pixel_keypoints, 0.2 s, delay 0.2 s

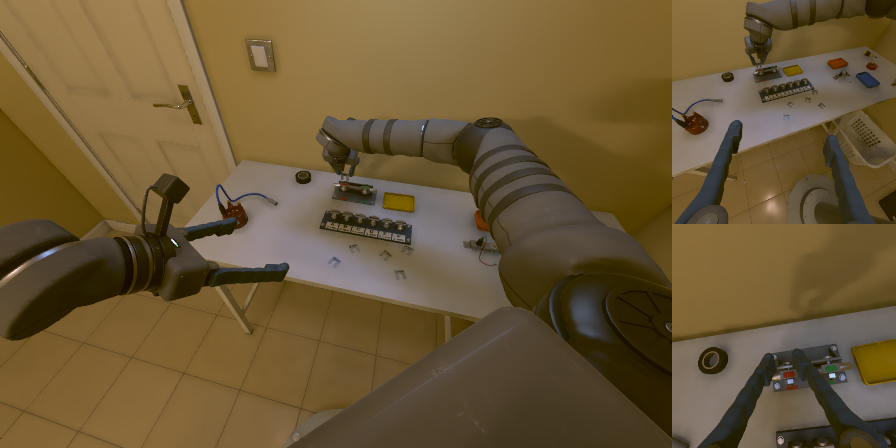R 32 -185 888, 13 15 98, 97 17 -16, 26. L -142 41 441, 46 -2 89, 75 54 -38, 124. Camera 626, 0 -68 -73

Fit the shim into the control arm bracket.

R505402506506422503512422508
